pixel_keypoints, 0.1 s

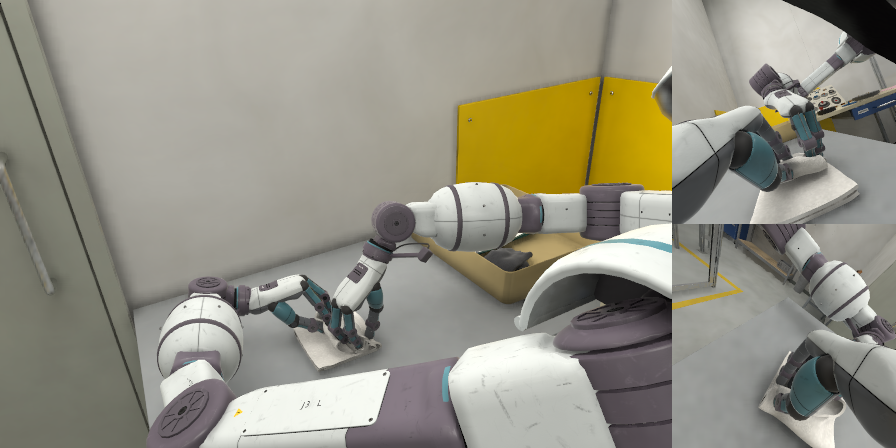R 53 235 1032, 10 90 43, -84 31 -45, 15, tips 22 38 153, 30 72 155, 6 75 154. L -25 210 1060, 74 61 28, -64 77 2, 0, tips 22 -44 153, 31 -64 155, 8 -62 155. Base. Camera 704, -8 -90 -44

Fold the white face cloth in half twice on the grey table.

R518594500526662496519669503t499505500i500493499m500495500 L445596500t503465485i497523489m500512493 B500500500
